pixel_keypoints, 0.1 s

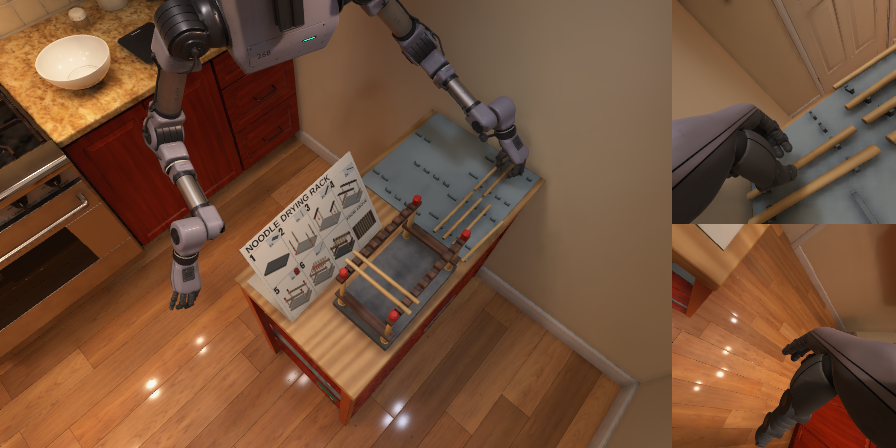R -449 175 1240, -60 29 74, 36 93 -7, 96, tips 15 -12 123, 26 105 124, 5 106 125, -16 106 122, -40 102 103. L 567 -177 1436, 0 51 86, -72 -60 35, 18, tips 14 -30 124, 22 -63 125, 5 -63 125, -11 -40 66, -27 -37 59. Base. Camera 1204, 0 -51 -86

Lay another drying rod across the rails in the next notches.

R361575500 L679386501662418500670425502t500500500i500501500r500500499l500500499 B500500500
